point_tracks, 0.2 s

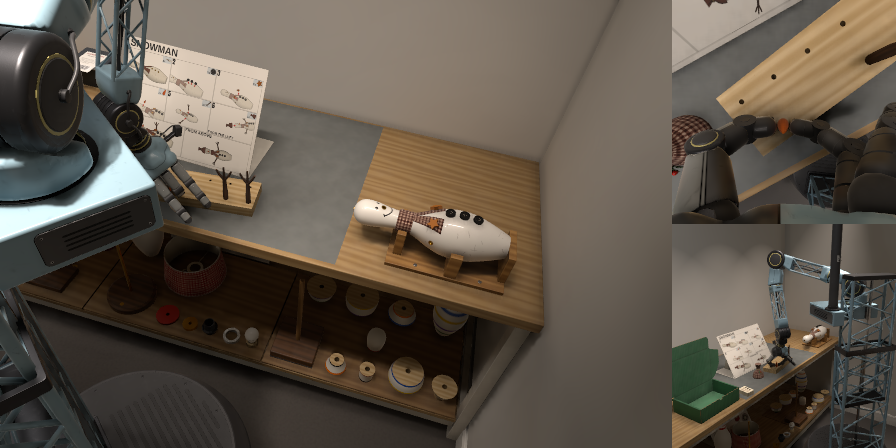R -426 -98 1332, 16 50 85, 67 58 -47, 16, tips 0 -22 158, 30 125 157, 0 17 160, -30 125 157. Base. Camera 961, 10 -70 -71
0: (150.5, 157.4, 1.230)
1: (168.4, 181.8, 1.341)
2: (175.6, 189.3, 1.324)
3: (0.000, -0.022, 0.158)
4: (0.030, 0.125, 0.157)
5: (0.000, 0.017, 0.160)
6: (-0.030, 0.125, 0.157)
base: (0.000, 0.000, 0.000)

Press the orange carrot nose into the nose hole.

0: (150.5, 157.4, 1.230)
1: (169.2, 182.6, 1.339)
2: (174.8, 188.4, 1.326)
3: (0.000, -0.018, 0.158)
4: (0.030, 0.124, 0.157)
5: (0.000, 0.012, 0.160)
